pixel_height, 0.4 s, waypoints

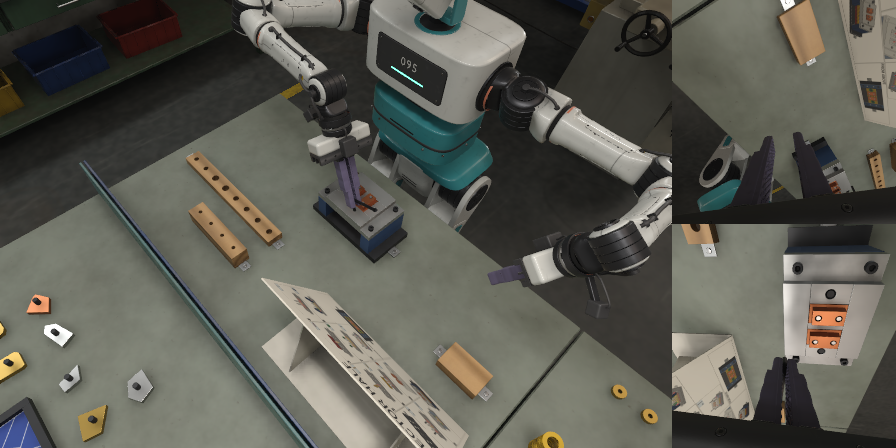R 45 818 642, 22 89 -40, 84 3 54, 6. L 325 776 428, -29 90 31, -91 -16 -39, 26. Base. Camera 983, 1 82 58, 100 -1 0

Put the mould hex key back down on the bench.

R349198165471440525494 L460243211492535527500 B500500500
